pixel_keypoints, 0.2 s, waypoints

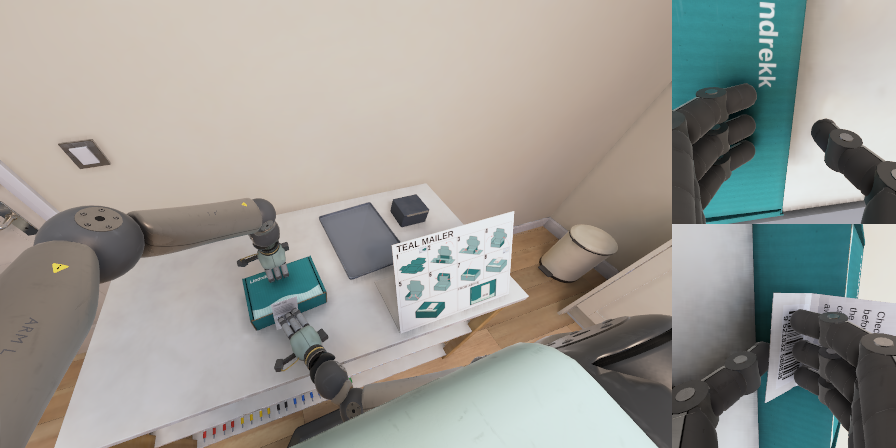R -139 297 755, -55 -26 79, -24 -86 -45, 11, tips 0 -15 144, 23 14 146, 0 14 146, -23 14 146. L -201 142 824, -8 53 85, -39 -80 46, 39, tips 0 29 145, 23 -27 147, 0 -28 147, -23 -28 147. Base. Head -20 47. Camera 1598, 0 -68 -73

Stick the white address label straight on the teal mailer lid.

R464688490454647499453639505t500503499i500498500m500498500r500499499 L434541506437550508442578503t500500500i500498501m500498501r500499501 B500500500 E503500
